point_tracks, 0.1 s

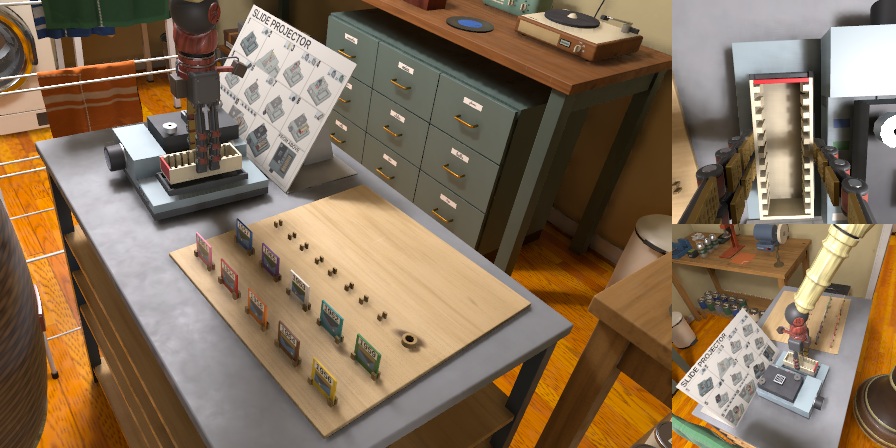R -265 -138 1139, -10 81 58, -54 -53 65, 57. Base. Camera 671, 10 -81 -58
0: (197.4, 95.2, 1.070)
1: (207.4, 161.6, 1.114)
2: (192.4, 143.8, 1.164)
base: (0.000, 0.000, 0.000)

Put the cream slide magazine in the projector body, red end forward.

0: (198.0, 97.2, 1.072)
1: (207.1, 162.2, 1.120)
2: (193.8, 146.5, 1.164)
